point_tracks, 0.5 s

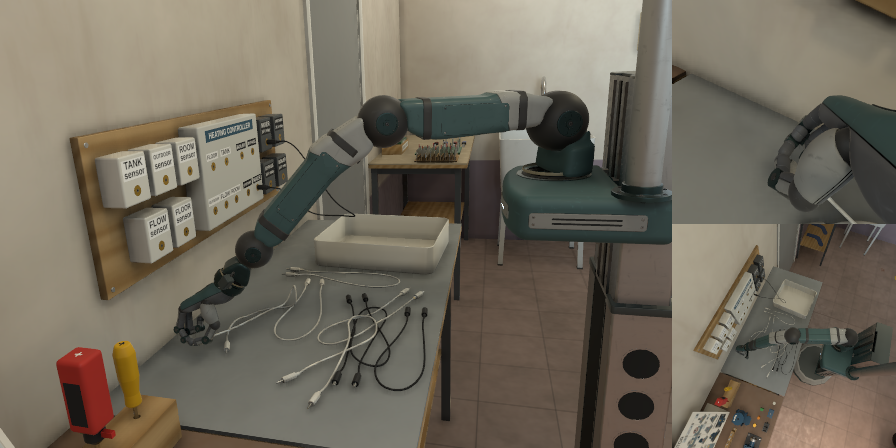R -287 251 1090, -6 100 -4, -93 -4 35, 0, tips 18 40 106, 19 54 108, 6 45 63. Base. Camera 566, -5 -96 -28
0: (198.0, 287.3, 1.095)
1: (198.0, 347.0, 1.086)
2: (189.7, 345.8, 1.093)
3: (0.018, 0.040, 0.106)
4: (0.019, 0.054, 0.108)
5: (0.006, 0.045, 0.063)
base: (0.000, 0.000, 0.000)

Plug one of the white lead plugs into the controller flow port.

0: (199.2, 301.8, 1.102)
1: (199.2, 361.2, 1.093)
2: (190.9, 359.9, 1.100)
3: (0.019, 0.043, 0.105)
4: (0.020, 0.051, 0.106)
5: (0.006, 0.045, 0.064)
